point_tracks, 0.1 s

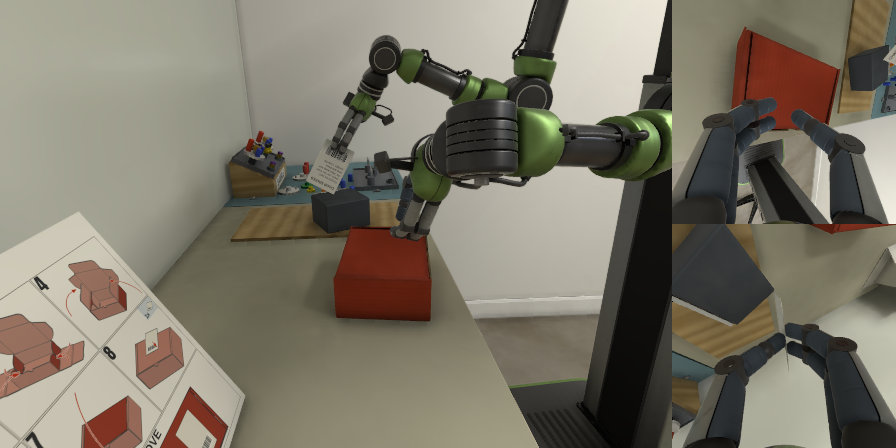R 9 -185 1015, -48 87 -8, -3 -11 -99, 0, tips 0 -6 144, 12 8 145, -12 9 145. L 106 -4 664, -24 62 75, 4 -76 65, 16, tips 0 17 145, 12 -16 147, -12 -16 147. Base. Camera 399, -6 -93 -35
0: (362.0, 104.2, 1.025)
1: (338.7, 147.7, 1.025)
2: (338.5, 145.2, 1.005)
3: (0.000, -0.006, 0.144)
4: (0.012, 0.008, 0.145)
5: (-0.012, 0.009, 0.145)
10: (433.3, 165.4, 0.574)
11: (401.5, 211.9, 0.675)
12: (402.9, 229.1, 0.652)
13: (0.000, 0.017, 0.145)
14: (0.012, -0.016, 0.147)
15: (-0.012, -0.016, 0.147)
base: (0.000, 0.000, 0.000)

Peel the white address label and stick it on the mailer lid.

0: (374.8, 109.8, 0.989)
1: (344.8, 151.1, 0.988)
2: (343.9, 147.9, 0.969)
3: (0.000, -0.001, 0.143)
4: (0.012, 0.002, 0.143)
5: (-0.012, 0.003, 0.143)
14: (0.012, -0.016, 0.146)
15: (-0.012, -0.016, 0.146)
